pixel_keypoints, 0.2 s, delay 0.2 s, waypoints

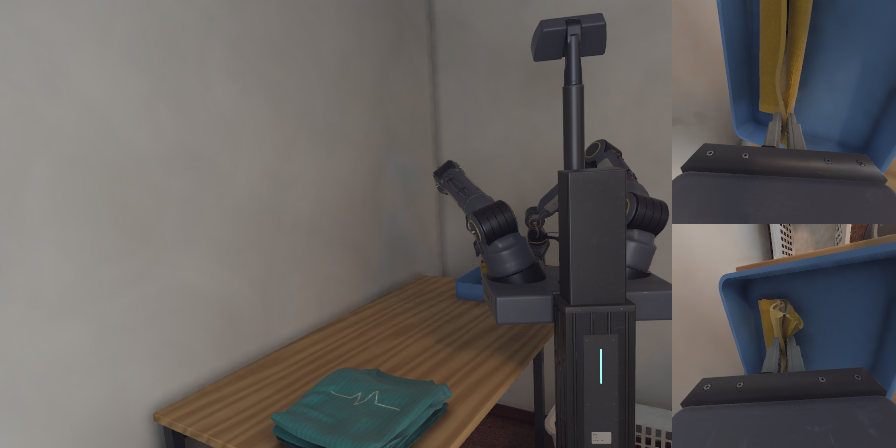R 794 172 2022, 28 87 40, -55 49 -68, 8. L 628 167 2149, 29 87 41, -55 50 -67, 7. Base. Camera 1404, -8 -99 -15

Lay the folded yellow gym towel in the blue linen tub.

R697537492702575490701579494 L645533493648572494650570490 B500500499
